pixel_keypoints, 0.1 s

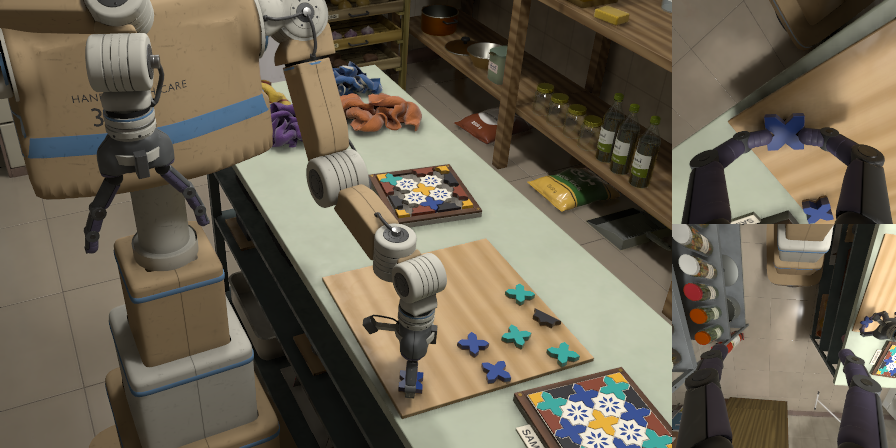R -247 7 1037, 0 82 58, 91 -24 34, 126, tips 0 -74 146, 0 74 147. L 131 277 1379, 0 82 58, 14 -57 81, 27, tips 0 23 130, 0 -20 131. Base. Camera 1843, 0 -82 -58

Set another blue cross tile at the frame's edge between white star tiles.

R300389500 L578649496575715492574735501t500494497i500508496 B500500500
